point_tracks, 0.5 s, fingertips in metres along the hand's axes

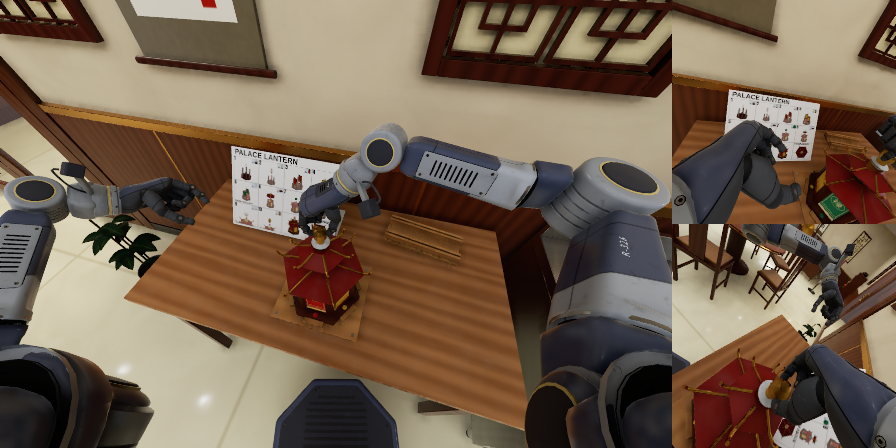R -36 17 530, -1 63 78, -100 -1 0, 16, tips 14 26 125, 15 68 125, 6 45 69, -10 41 62, -22 40 56. L -329 -34 555, 78 48 40, -15 76 -63, 33, tips 15 -14 124, 15 -80 125, 6 -43 74, -10 -40 66, -21 -39 59. Base. Camera 739, 0 -64 -77
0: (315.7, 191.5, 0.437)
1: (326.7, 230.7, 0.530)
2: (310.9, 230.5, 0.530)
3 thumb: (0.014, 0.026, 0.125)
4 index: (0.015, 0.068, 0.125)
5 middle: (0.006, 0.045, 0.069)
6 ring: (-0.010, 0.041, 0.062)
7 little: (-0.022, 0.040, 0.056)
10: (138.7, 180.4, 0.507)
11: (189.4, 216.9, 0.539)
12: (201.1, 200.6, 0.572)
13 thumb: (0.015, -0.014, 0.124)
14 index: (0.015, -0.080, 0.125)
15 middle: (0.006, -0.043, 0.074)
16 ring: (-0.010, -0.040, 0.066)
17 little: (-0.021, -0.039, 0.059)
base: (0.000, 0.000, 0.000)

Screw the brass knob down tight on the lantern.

0: (315.5, 191.6, 0.437)
1: (326.8, 230.7, 0.530)
2: (310.6, 230.6, 0.530)
3 thumb: (-0.001, 0.027, 0.124)
4 index: (0.030, 0.068, 0.124)
5 middle: (0.006, 0.045, 0.070)
7 little: (-0.021, 0.041, 0.055)
10: (138.6, 180.4, 0.507)
11: (189.3, 217.0, 0.539)
12: (201.0, 200.5, 0.572)
14 index: (0.015, -0.079, 0.125)
15 middle: (0.006, -0.044, 0.073)
